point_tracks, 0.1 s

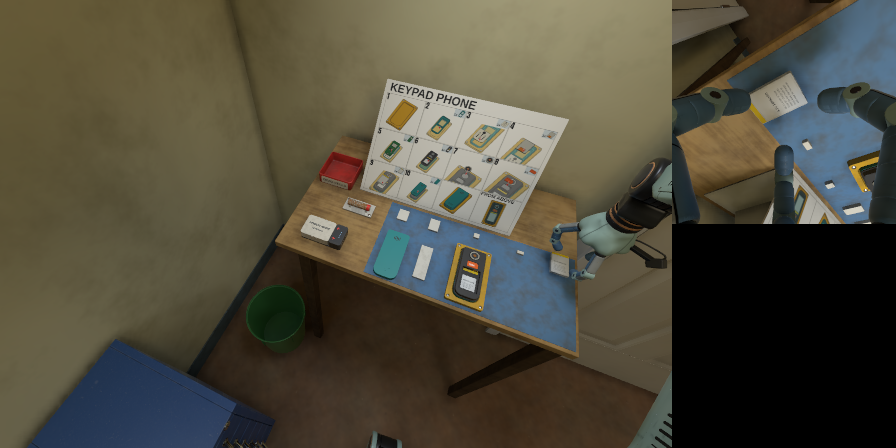R 545 81 718, 0 57 82, -99 10 -7, 59, tips 0 -37 139, 32 19 139, -32 19 139. Base. Camera 693, 0 -58 -82
0: (609.9, 229.2, 0.620)
1: (588.5, 256.5, 0.721)
2: (556.2, 260.1, 0.716)
3: (0.000, -0.037, 0.139)
4: (0.032, 0.019, 0.139)
5: (-0.032, 0.019, 0.139)
base: (0.000, 0.000, 0.000)

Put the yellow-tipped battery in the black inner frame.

0: (601.9, 234.5, 0.637)
1: (582.2, 260.4, 0.738)
2: (550.5, 264.0, 0.733)
3: (0.000, -0.038, 0.139)
5: (-0.033, 0.019, 0.139)
